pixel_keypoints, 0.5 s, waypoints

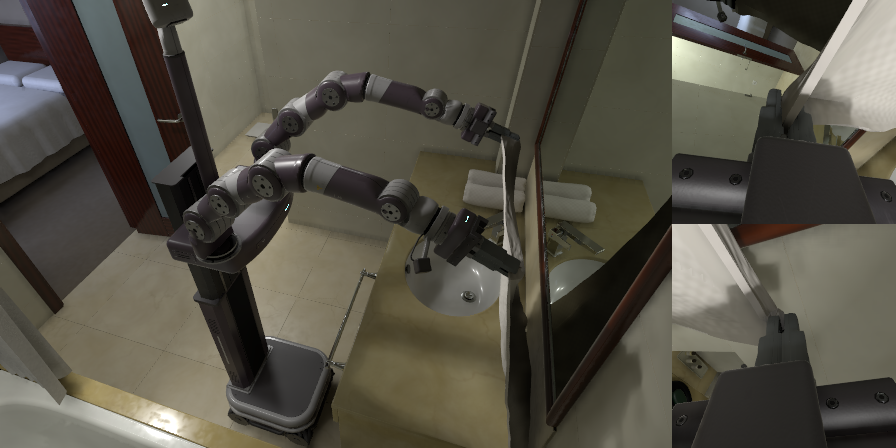R 301 74 710, 85 51 -14, 21 -56 -80, 3. L 458 -219 1062, 90 43 -5, -35 80 50, 7. Camera 2094, -4 -76 -65

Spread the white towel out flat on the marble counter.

R593616669620674720627674731 L617438621636483654642478660
